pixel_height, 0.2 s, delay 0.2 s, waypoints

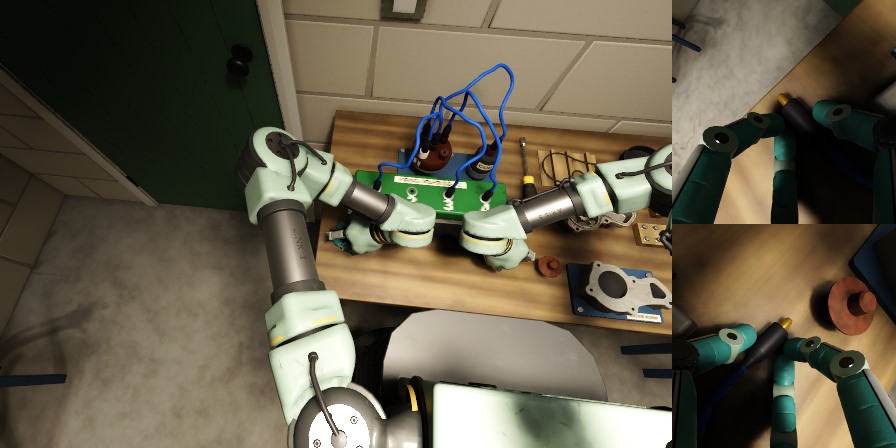R 412 778 235, 61 79 4, 15 -7 -99, 17, tips 0 -33 147, 7 4 147, -8 4 147. L -5 778 282, -60 78 17, 35 7 93, 18, tips 0 34 147, 7 -4 147, -7 -3 147. Base. Camera 796, -1 93 38, 100 1 0

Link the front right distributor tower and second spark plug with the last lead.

R513260018496523499499t500500500i499500500m501500500 L336241019496477502501t500501499i500500500m500500500 B501500500
